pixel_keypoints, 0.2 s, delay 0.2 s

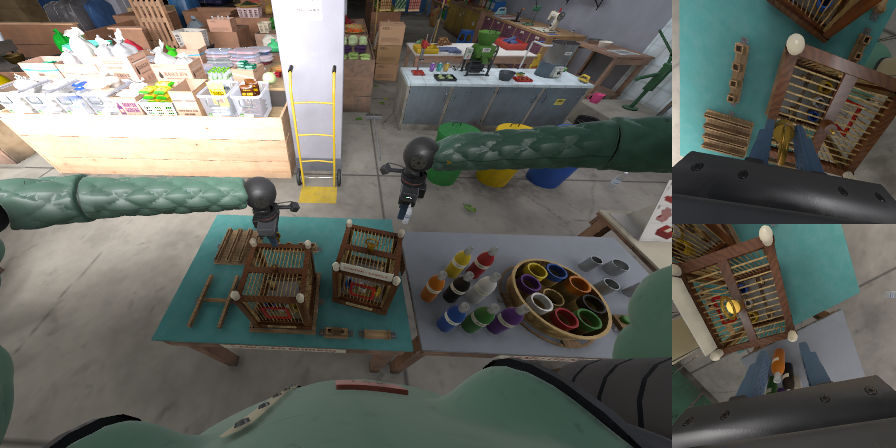R 218 -45 740, -1 65 76, 29 -72 63, 42. L -206 51 762, 0 64 77, 5 76 -64, 27. Base. Head -7 49. Camera 1684, 0 -65 -76

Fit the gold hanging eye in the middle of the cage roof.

R574435499563488499565469499 L426514423434553443436545421 B500500500 E501500
